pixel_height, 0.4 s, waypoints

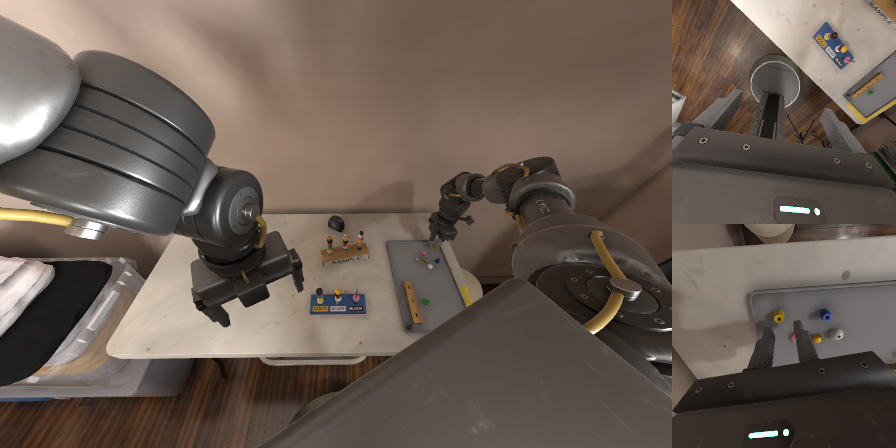R 397 725 574, -1 100 0, 18 0 -98, 28. L -117 351 160, 0 100 0, 88 0 47, 110. Base. Camera 781, 0 73 68, 100 0 0

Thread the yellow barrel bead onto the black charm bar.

R434240052501500500500 L262299430 B500500500
